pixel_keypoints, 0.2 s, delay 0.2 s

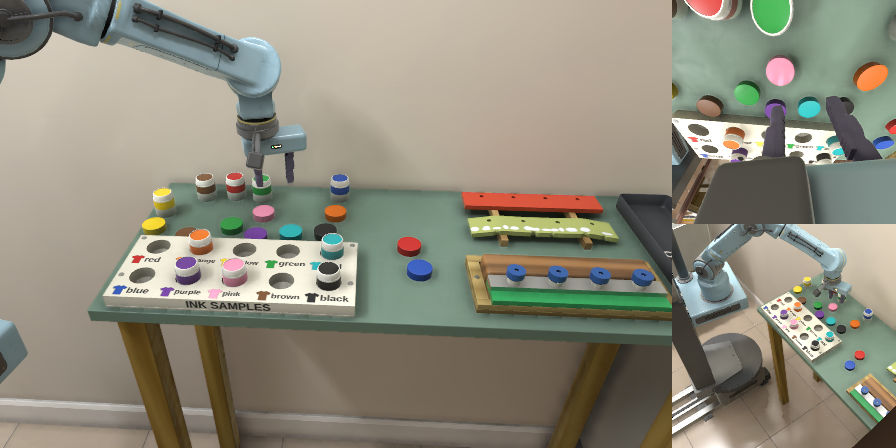R -128 -79 912, 0 82 58, 96 -16 23, 42. Base. Camera 535, 0 -83 -56

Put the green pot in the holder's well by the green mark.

R407326570398421562431412565
